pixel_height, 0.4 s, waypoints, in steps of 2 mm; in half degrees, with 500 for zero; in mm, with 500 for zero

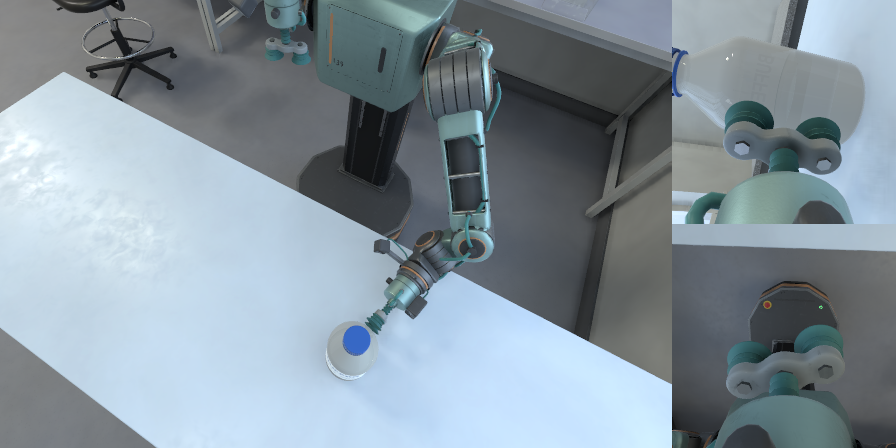R -63 378 534, 4 100 -6, -97 5 23, 40. L 97 622 141, -68 10 -73, 7 100 7, 0. Camera 1589, 4 87 49, 100 -5 0

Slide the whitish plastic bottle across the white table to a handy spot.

R287056605 L365333481500500500500
